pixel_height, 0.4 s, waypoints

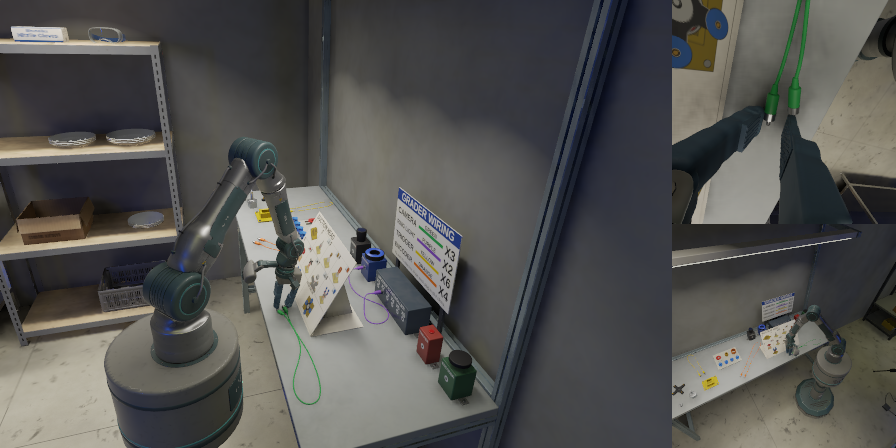R -179 938 1276, -18 98 -2, -91 -18 -37, 26. Base. Camera 957, 1 43 90, 100 -3 0

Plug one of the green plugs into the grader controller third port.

R277304019500500500500 B500500500
